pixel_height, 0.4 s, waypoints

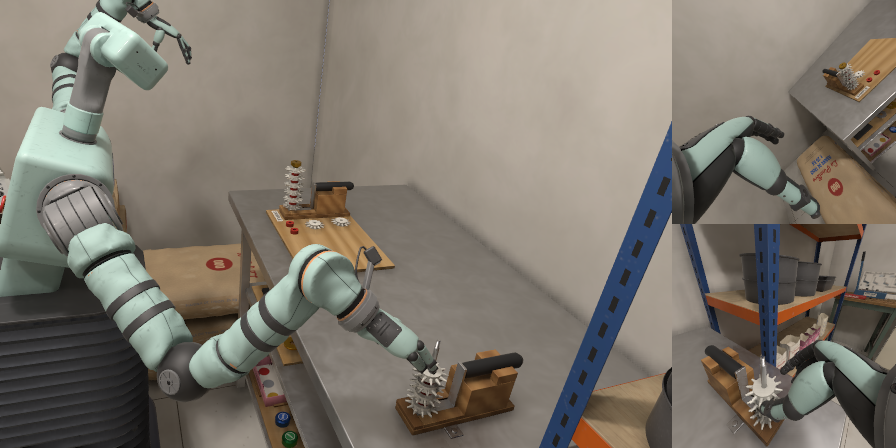R 181 489 596, 53 75 39, 59 0 -80, 27, tips 13 12 105, 13 67 106, 5 36 62. L -444 245 1481, 0 100 0, -92 0 -38, 81, tips 13 10 103, 18 -89 104, 3 -89 105. Base. Camera 619, 5 43 90, 99 -11 0

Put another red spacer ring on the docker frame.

R383326132500487500499t500500500i500500500m500500500 L169059374500500500500 B500500500
